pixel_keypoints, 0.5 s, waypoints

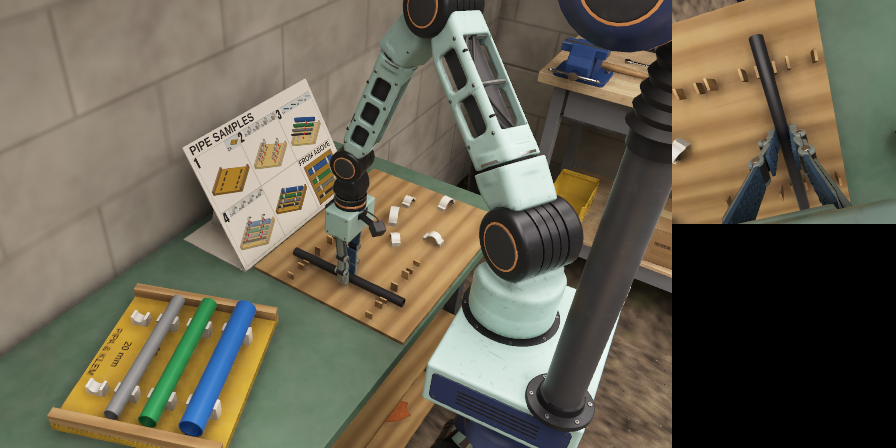R 24 102 1360, -2 79 61, -57 49 -66, 19. Base. Camera 943, 2 -79 -61

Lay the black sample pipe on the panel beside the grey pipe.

R505479473508543473499553477
